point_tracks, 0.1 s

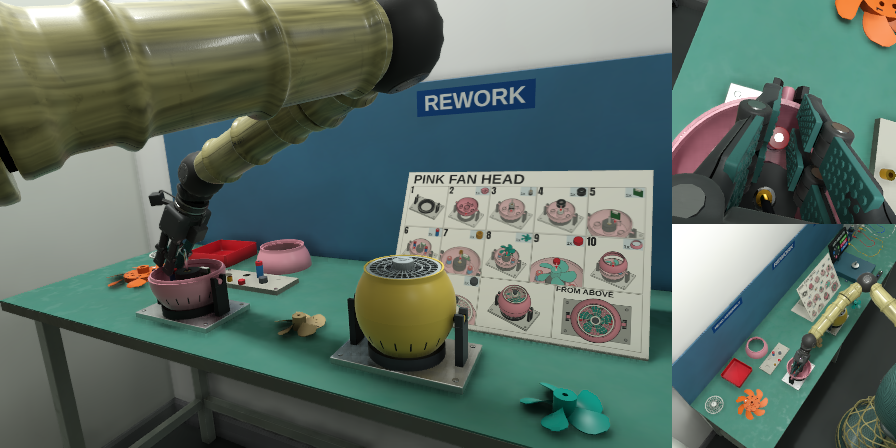R -358 79 940, -45 76 48, 49 -23 84, 16. Base. Camera 366, -7 -97 -21
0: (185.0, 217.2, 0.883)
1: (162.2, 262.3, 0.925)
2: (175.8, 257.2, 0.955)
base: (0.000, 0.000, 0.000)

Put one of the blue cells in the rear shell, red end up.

0: (185.3, 218.6, 0.884)
1: (165.6, 262.6, 0.932)
2: (173.1, 259.8, 0.949)
